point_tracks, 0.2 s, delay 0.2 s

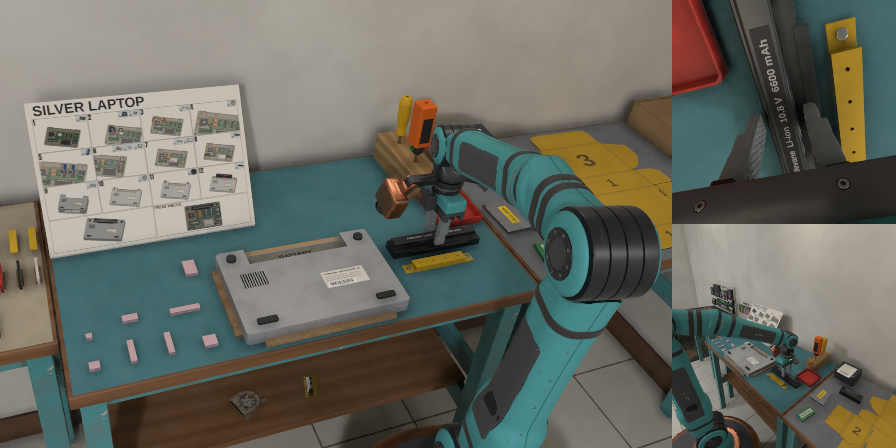R 214 19 1574, -10 78 62, 37 61 -70, 36. Camera 994, 11 -78 -62
0: (444.4, 186.7, 1.499)
1: (427.6, 223.7, 1.593)
2: (439.6, 239.6, 1.554)

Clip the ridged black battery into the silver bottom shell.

0: (444.2, 186.7, 1.499)
1: (430.3, 227.4, 1.584)
2: (436.4, 235.6, 1.563)
